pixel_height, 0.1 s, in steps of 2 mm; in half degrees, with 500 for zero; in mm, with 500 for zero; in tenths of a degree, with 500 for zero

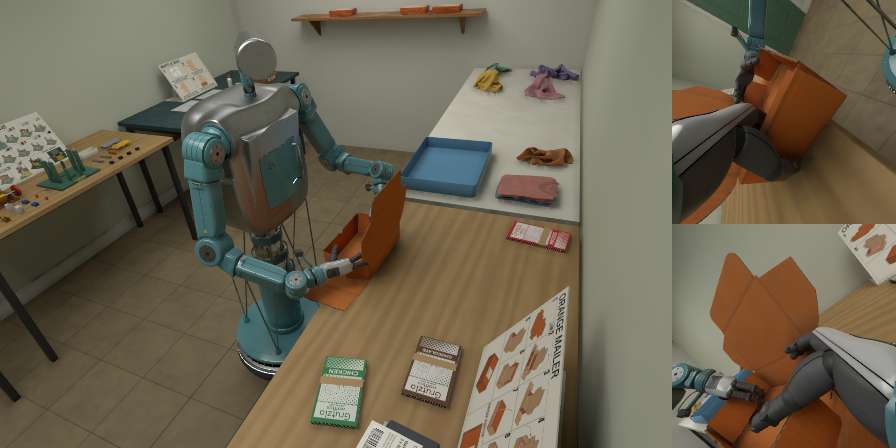R -27 845 1118, 41 5 91, 91 -9 -41, 96, tips 16 -12 123, 21 106 124, 4 106 125. L 93 904 1289, 30 93 -22, 51 4 86, 29, tips 15 -28 124, 21 -74 126, 4 -72 125. Base. Camera 1686, -5 55 83, 100 9 0

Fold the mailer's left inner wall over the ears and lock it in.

R351251415505500505500t500500500i500500500m491498500 L384230391496502502496t500496500i500501499m500501499 B500500500
